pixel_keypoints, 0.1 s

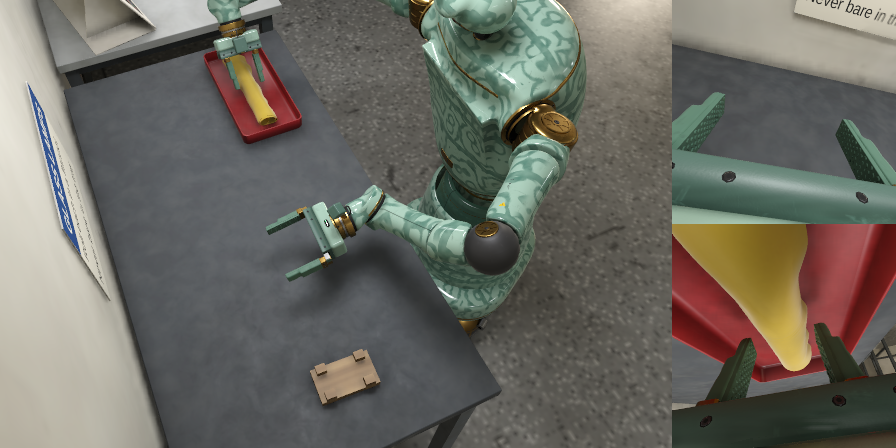R -230 -378 1598, 25 89 37, 91 -35 23, 58. L -110 56 1230, -90 43 -4, -39 -76 52, 110. Base. Camera 1149, 0 -57 -82

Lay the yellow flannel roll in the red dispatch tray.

R396195482396272483423259483 L498502500 B500500500
